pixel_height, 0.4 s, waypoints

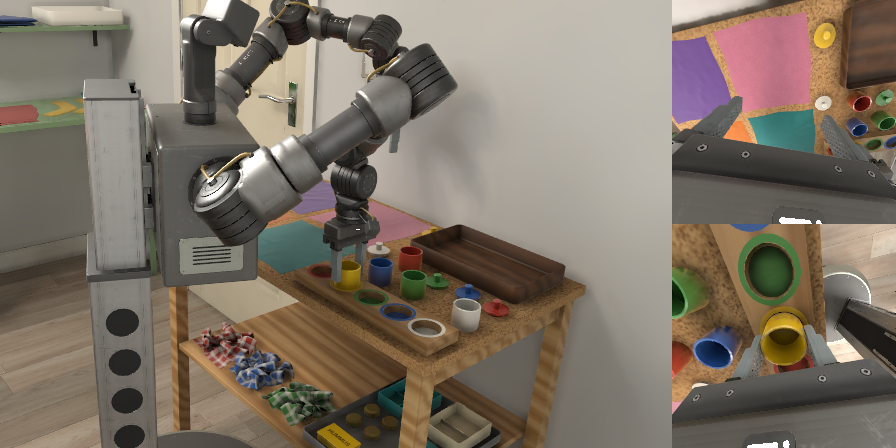R 62 630 1331, 0 100 0, -75 0 -67, 54. L 151 443 1729, 0 100 0, 31 0 -95, 110. Base. Camera 687, 2 36 93, 100 -6 0

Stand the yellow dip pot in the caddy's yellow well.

R346276045500500500496 L383141244 B500500500
